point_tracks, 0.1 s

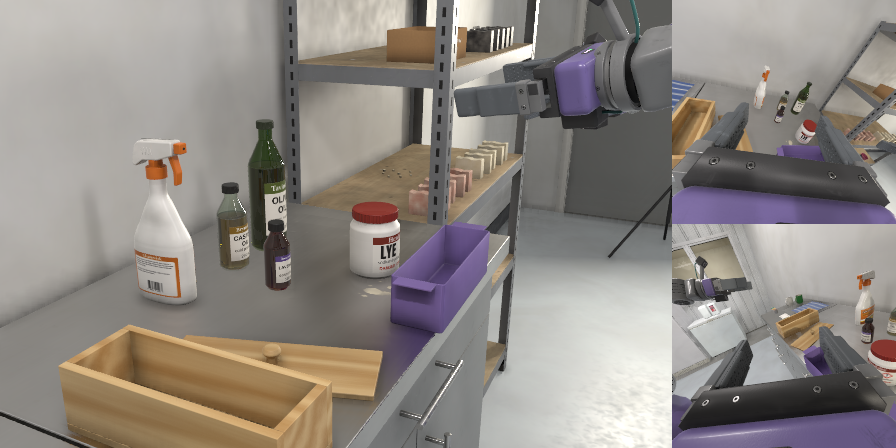R 343 -175 1021, -76 28 -59, -64 -15 75, 94. L 169 -146 717, -72 -4 69, 65 -40 65, 94. Camera 481, 0 -95 -33
0: (600.0, 95.8, 1.092)
1: (593.7, 109.7, 0.978)
2: (527.0, 108.3, 1.064)
10: (603.3, 75.1, 0.634)
11: (516.7, 74.0, 0.754)
12: (464.2, 102.5, 0.680)

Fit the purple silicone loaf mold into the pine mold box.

0: (600.1, 95.8, 1.092)
1: (593.8, 109.7, 0.978)
2: (527.1, 108.3, 1.064)
10: (581.8, 87.7, 0.660)
11: (514.7, 92.6, 0.787)
12: (452.6, 114.2, 0.720)
